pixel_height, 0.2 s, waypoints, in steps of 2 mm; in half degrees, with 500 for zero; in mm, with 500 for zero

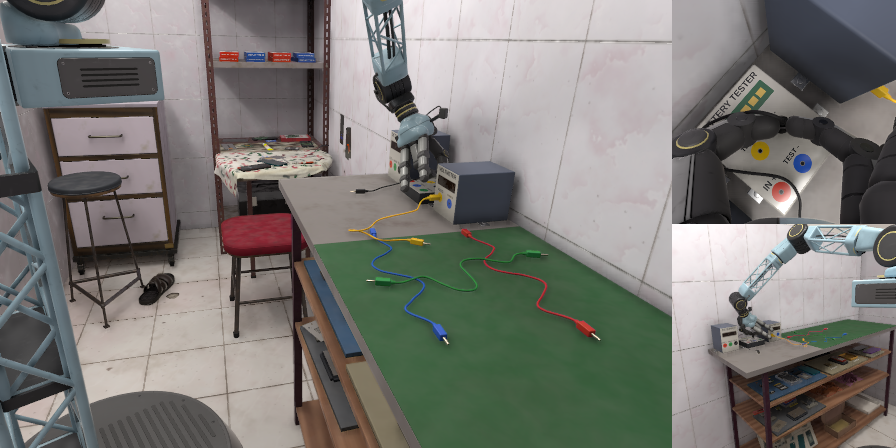R 280 330 1185, 46 81 -37, -63 0 -78, 5, tips 0 -17 158, 30 122 160, 0 12 159, -30 123 159. Camera 1242, 1 37 93, 100 -2 0

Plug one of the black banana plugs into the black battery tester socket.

R438175456500500500495t500511494i500492506m500483490r500492506
